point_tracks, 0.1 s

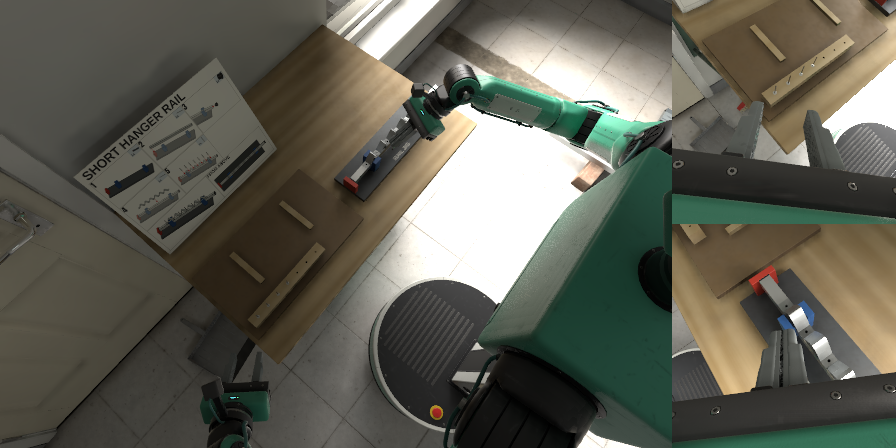R 155 -216 1017, -65 51 57, -39 -86 32, 1. L -176 267 762, -4 -45 89, 100 -4 2, 40. Base. Camera 1006, 0 -35 -94
0: (430.4, 109.5, 0.949)
1: (396.0, 143.6, 1.013)
2: (392.5, 137.2, 1.020)
10: (233.3, 413.7, 0.655)
11: (260.5, 358.5, 0.763)
12: (229.8, 360.0, 0.761)
base: (0.000, 0.000, 0.000)

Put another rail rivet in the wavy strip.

0: (441.7, 96.7, 0.964)
1: (406.7, 130.4, 1.030)
2: (403.5, 124.4, 1.036)
10: (233.3, 413.6, 0.655)
11: (260.5, 358.4, 0.762)
12: (229.8, 359.9, 0.761)
